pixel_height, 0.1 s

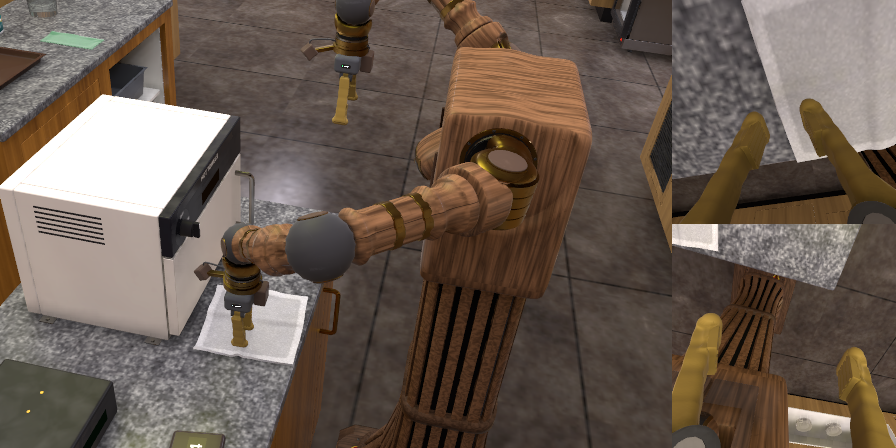R 69 633 1293, 0 100 0, 19 0 98, 100. L -103 942 945, 0 100 0, 14 0 99, 30. Camera 1007, 5 58 81, 100 -8 0

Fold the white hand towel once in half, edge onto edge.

R345105374500500500500 L242332059500499500500
